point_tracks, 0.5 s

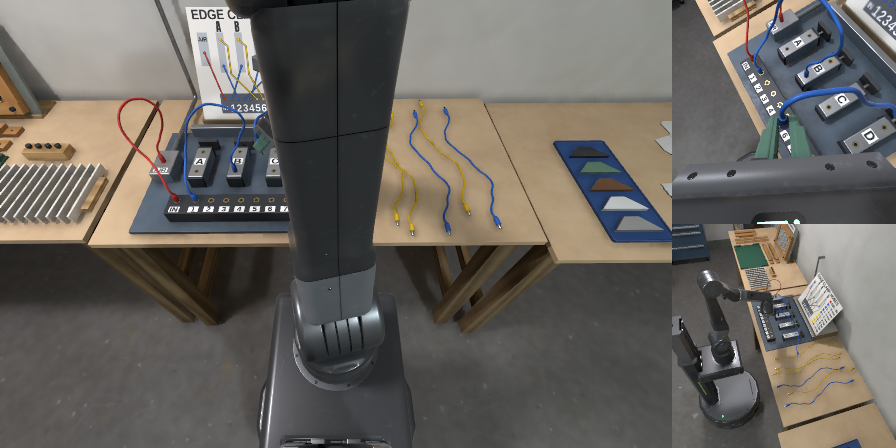R -155 -171 660, -58 29 76, 42 -68 59, 12. Base. Head 0 55. Camera 1514, 0 -57 -82
0: (288.5, 110.1, 0.569)
1: (257.5, 146.4, 0.650)
2: (266.0, 138.3, 0.669)
base: (0.000, 0.000, 0.000)
head: (-0.001, 0.960)

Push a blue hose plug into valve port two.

0: (244.5, 146.6, 0.634)
1: (218.7, 170.2, 0.715)
2: (223.6, 164.5, 0.726)
